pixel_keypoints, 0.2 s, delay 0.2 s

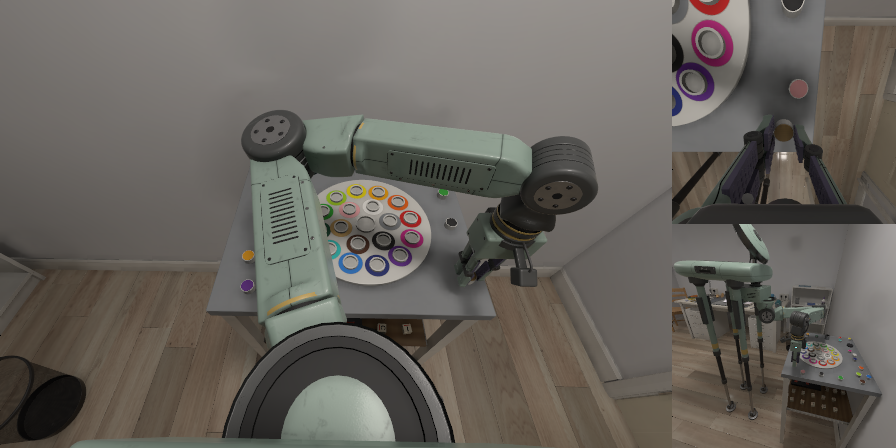R 257 91 518, 0 60 80, 100 2 -1, 24. Base. Head 1 53. Camera 1325, 0 -60 -80

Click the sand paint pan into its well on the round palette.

R606476547582535538592535539 B500500500 E499500
